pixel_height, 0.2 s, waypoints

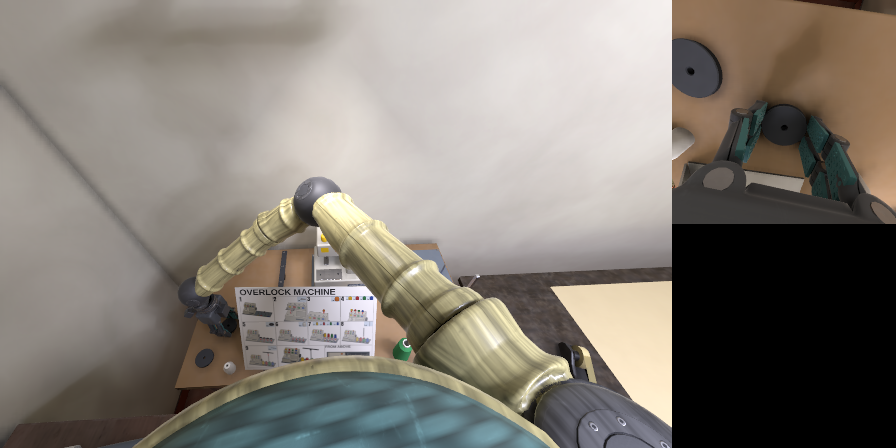R -394 899 368, 10 99 -1, 12 0 99, 54. Base. Head -13 46. Camera 921, 0 72 70, 100 0 0

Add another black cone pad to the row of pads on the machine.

R225321038500500500490
